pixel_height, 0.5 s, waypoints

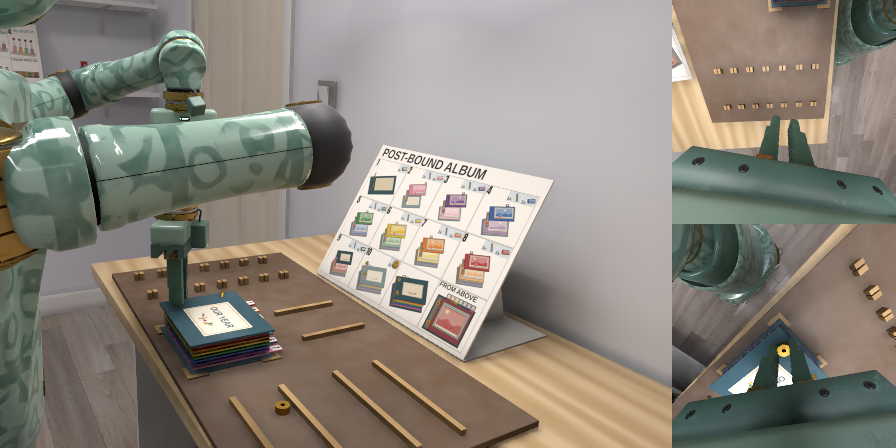R -223 332 808, 1 100 0, -3 0 100, 16. L -264 192 1021, 1 100 0, -97 1 -26, 13. Camera 401, 1 25 97, 100 -5 0

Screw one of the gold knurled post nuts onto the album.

R178293068501626501494 L185176209
